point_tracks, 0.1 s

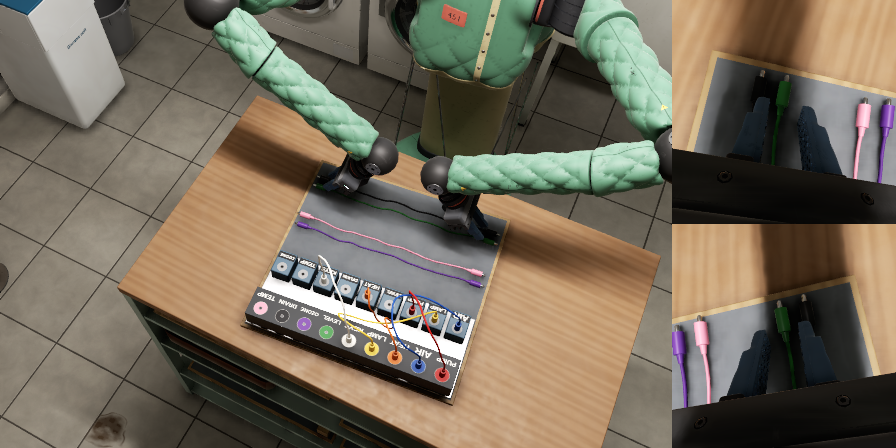R -12 -110 1783, -54 22 81, 37 -80 47, 27. L 352 13 1704, 56 59 58, -37 81 -47, 27. Base. Camera 1541, -1 -50 -86
0: (357.0, 166.3, 1.685)
1: (326.7, 187.0, 1.772)
2: (333.6, 172.9, 1.794)
10: (456.7, 198.4, 1.634)
11: (476.7, 236.3, 1.693)
12: (481.9, 220.6, 1.715)
base: (0.000, 0.000, 0.000)

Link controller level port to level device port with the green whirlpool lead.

0: (356.9, 166.7, 1.687)
1: (326.7, 187.4, 1.773)
2: (333.7, 173.2, 1.795)
10: (457.0, 198.9, 1.637)
11: (476.8, 236.7, 1.695)
12: (482.0, 221.0, 1.717)
